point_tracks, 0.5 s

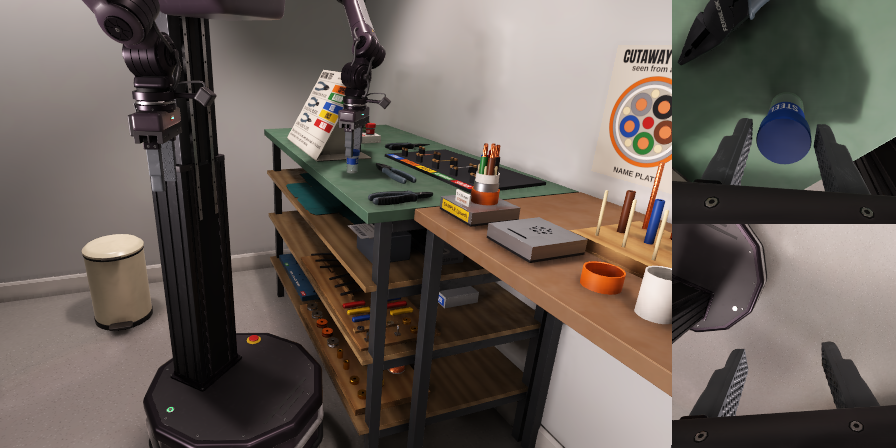R -303 -80 822, -2 94 35, 4 35 -94, 58. L 51 -214 1349, -2 91 40, -43 35 -83, 48. Base. Camera 1187, 2 -94 -35
0: (155.8, 108.9, 0.780)
1: (170.3, 172.7, 0.858)
2: (156.7, 184.1, 0.785)
10: (354.0, 107.7, 1.301)
11: (347.6, 152.2, 1.321)
12: (357.0, 147.0, 1.377)
base: (0.000, 0.000, 0.000)

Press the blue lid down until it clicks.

0: (155.6, 108.9, 0.780)
1: (170.1, 172.8, 0.858)
2: (156.6, 184.2, 0.785)
10: (353.5, 101.0, 1.301)
11: (347.4, 145.6, 1.315)
12: (356.9, 141.6, 1.373)
